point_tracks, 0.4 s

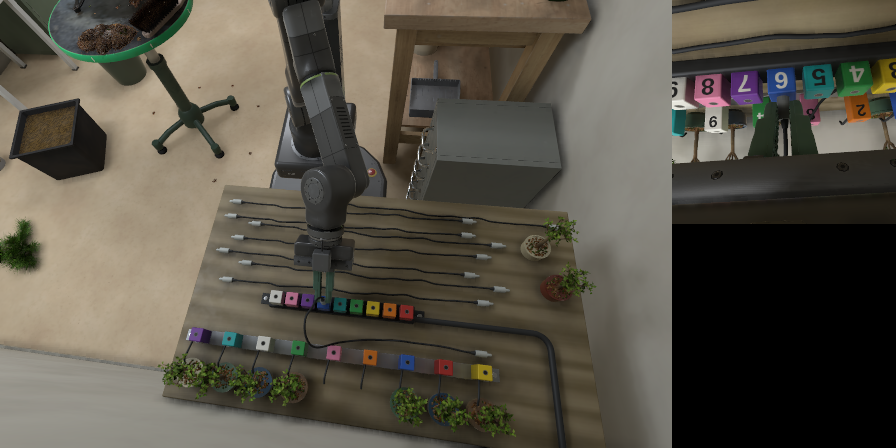R -25 144 683, -4 94 34, 99 9 -11, 10. Base. Camera 740, -7 -41 -91
0: (324.2, 239.7, 0.642)
1: (315.1, 293.5, 0.685)
2: (329.7, 295.1, 0.681)
base: (0.000, 0.000, 0.000)

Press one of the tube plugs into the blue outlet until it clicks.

0: (324.2, 239.5, 0.636)
1: (317.5, 293.5, 0.680)
2: (327.3, 294.6, 0.678)
